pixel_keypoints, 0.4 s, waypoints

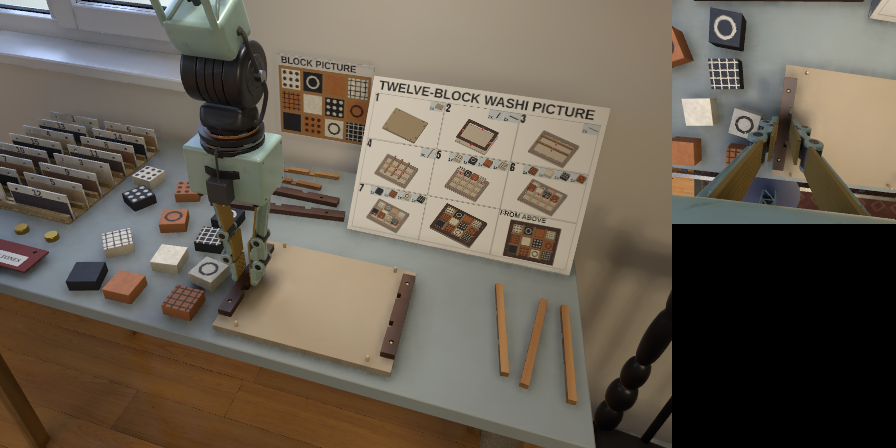R -150 73 844, -2 80 60, 95 20 -22, 21. Camera 614, 3 -80 -60

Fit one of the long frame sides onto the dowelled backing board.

R405473496396554498426565494
